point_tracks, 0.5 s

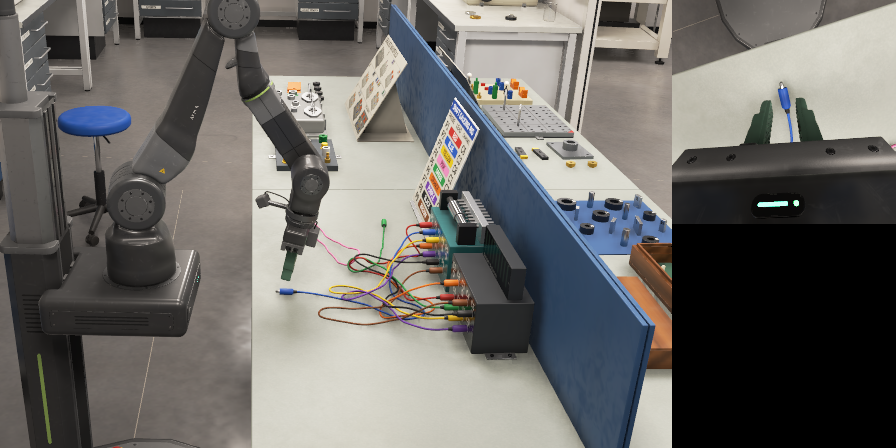R -104 101 1867, -23 88 42, 11 -41 91, 27. Base. Camera 1786, 3 -91 -41
0: (298.6, 221.2, 1.817)
1: (285.2, 274.8, 1.846)
2: (288.6, 265.0, 1.888)
base: (0.000, 0.000, 0.000)

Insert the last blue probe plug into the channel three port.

0: (297.9, 236.5, 1.832)
1: (284.9, 289.6, 1.861)
2: (288.3, 279.6, 1.903)
